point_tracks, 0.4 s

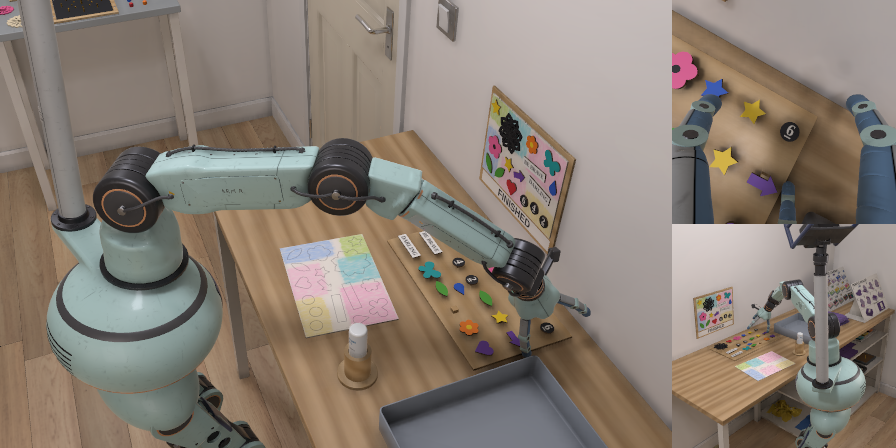R 417 183 1496, 40 44 80, 40 70 -59, 142, tips 0 -82 147, 71 41 147, -69 47 146. Base. Camera 1968, -1 -76 -65
0: (531.1, 292.0, 1.400)
1: (519.9, 283.8, 1.544)
2: (565.6, 346.1, 1.448)
3: (0.000, -0.082, 0.147)
4: (0.071, 0.041, 0.147)
5: (-0.069, 0.047, 0.146)
base: (0.000, 0.000, 0.000)

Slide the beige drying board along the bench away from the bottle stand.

0: (512.9, 273.6, 1.446)
1: (504.1, 266.0, 1.590)
2: (546.7, 326.0, 1.497)
5: (-0.072, 0.037, 0.147)
